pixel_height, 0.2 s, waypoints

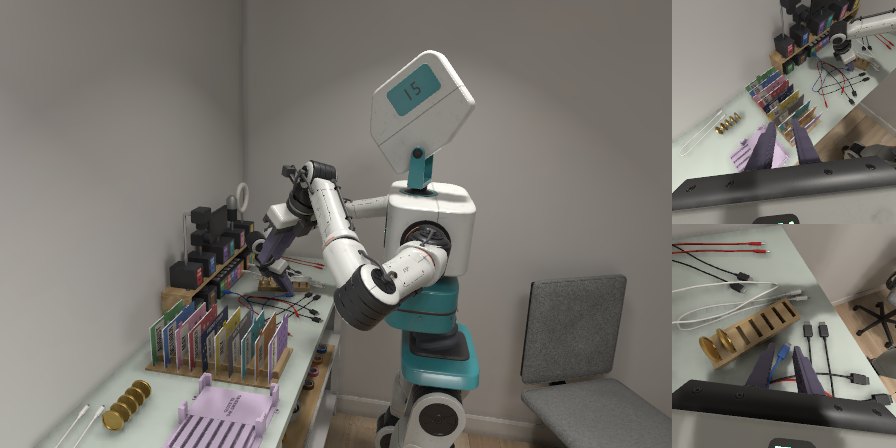R -140 730 1574, 37 82 44, 77 -1 -64, 33. L -134 398 1035, -42 82 39, 68 0 73, 30. Base. Camera 767, 2 29 96, 100 -5 0

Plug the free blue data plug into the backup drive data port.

R287289029501495500500 L269254370 B500500500
